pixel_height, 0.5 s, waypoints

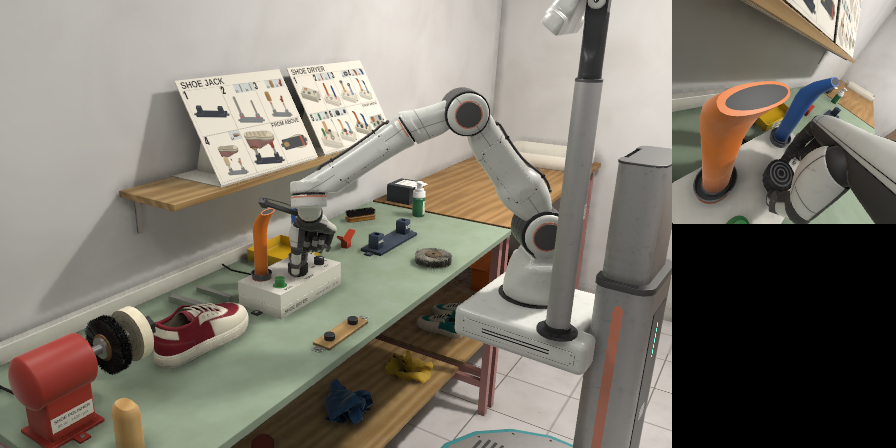R -100 665 1598, -16 98 7, 21 -3 98, 31, tips 21 30 176, 22 99 178, 9 64 89, -14 61 80, -31 59 72. Base. Camera 762, 0 32 95, 100 0 0

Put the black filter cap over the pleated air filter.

R298264097500557498501t500499500i500501500m500500500r499500500l501500501 B500500500
